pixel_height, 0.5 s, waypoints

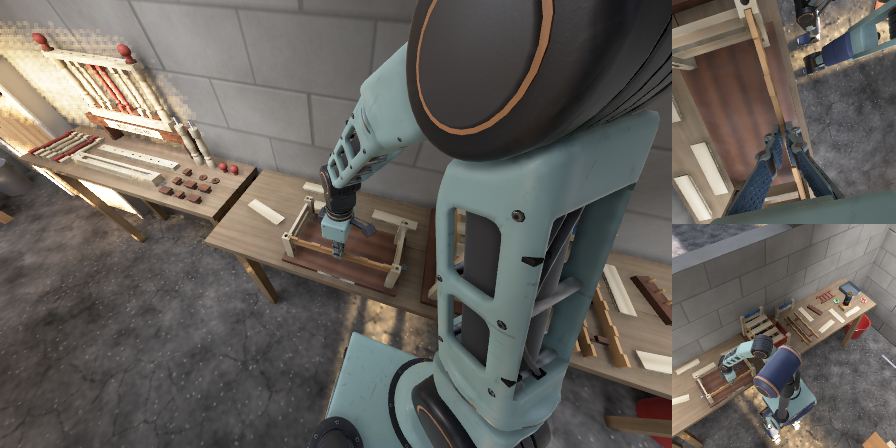R 10 579 339, 1 100 0, -32 0 -95, 7. Base. Camera 712, 0 80 61, 100 0 0

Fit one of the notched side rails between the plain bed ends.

R338258083500500500493 B500500500
